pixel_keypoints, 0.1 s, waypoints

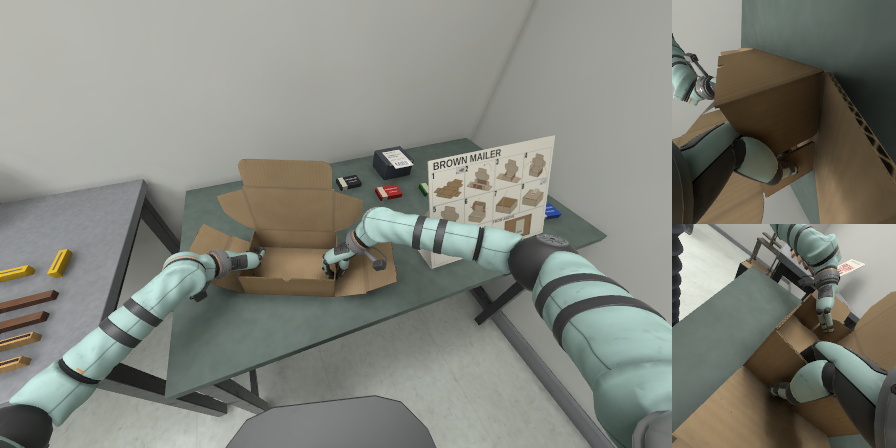R -2 139 647, -2 76 65, -100 -4 2, 0, tips 14 35 104, 17 44 105, 3 44 106. L -227 79 671, -9 -21 97, -99 -2 -10, 0, tips 12 -32 104, 18 -41 105, 3 -42 105. Base. Head -5 42. Camera 592, 1 -68 -74

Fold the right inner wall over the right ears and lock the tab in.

R498513462503565467493563467t501497501i500503500m501502500 L407566506413541504424541505t507465480i497523487m502511493 B500500500
